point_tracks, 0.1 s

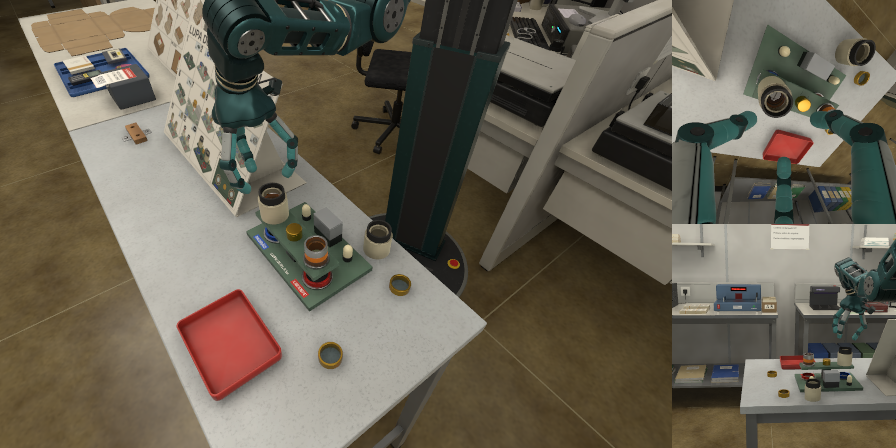R -129 -87 636, 13 82 55, 54 41 -74, 71, tips 0 -44 152, 38 22 152, -38 22 152. Base. Camera 588, 1 -69 -73
0: (240.7, 102.2, 0.569)
1: (250.0, 164.4, 0.669)
2: (270.7, 180.7, 0.603)
3: (0.000, -0.044, 0.152)
4: (0.038, 0.022, 0.152)
5: (-0.038, 0.022, 0.152)
base: (0.000, 0.000, 0.000)

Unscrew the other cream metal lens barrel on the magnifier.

0: (240.7, 102.1, 0.569)
1: (250.0, 164.3, 0.670)
2: (270.8, 180.7, 0.602)
3: (0.000, -0.045, 0.152)
4: (0.038, 0.021, 0.152)
base: (-0.011, 0.000, 0.001)
